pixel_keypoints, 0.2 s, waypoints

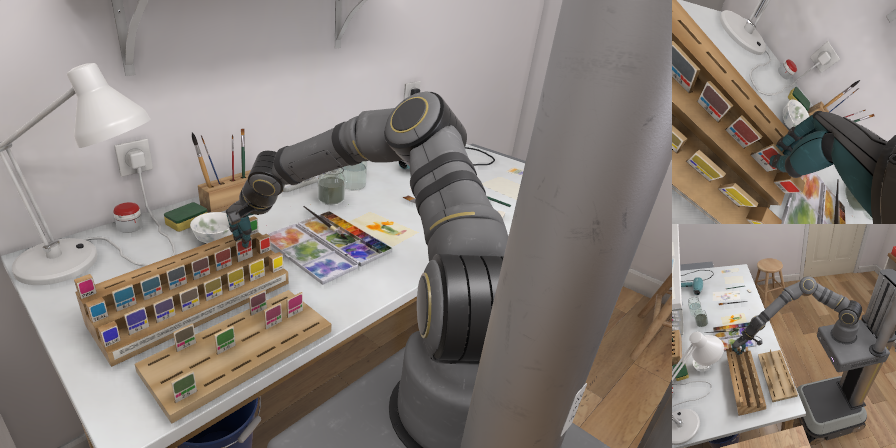R -193 36 1014, 2 85 52, -67 -38 64, 0, tips 13 32 104, 17 44 105, 3 44 104. Base. Camera 634, 2 -87 -49

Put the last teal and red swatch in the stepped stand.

R400451503410531500403523504t501508497i500493497m500497499 B500500500
